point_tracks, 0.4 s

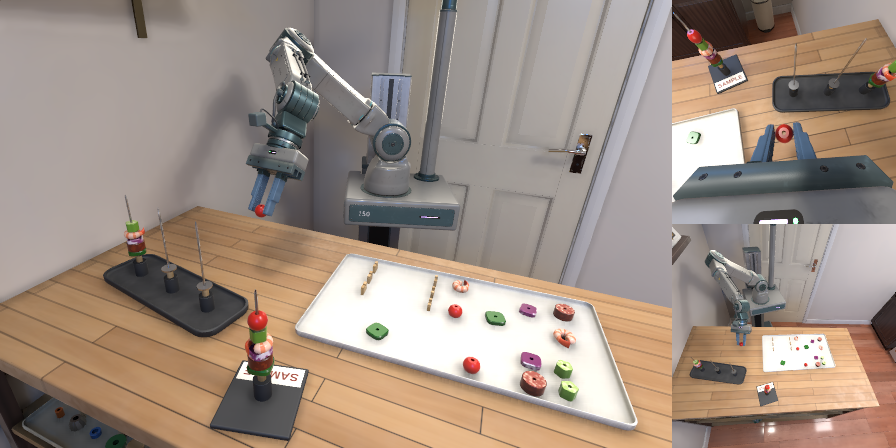R -146 -33 755, -31 95 -11, -86 -23 45, 26. Camera 471, 3 -91 -42
0: (280.3, 149.7, 0.768)
1: (269.8, 208.9, 0.745)
2: (251.6, 203.9, 0.765)

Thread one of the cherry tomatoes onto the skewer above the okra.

0: (232.5, 138.5, 0.758)
1: (210.3, 196.3, 0.742)
2: (200.2, 189.9, 0.773)
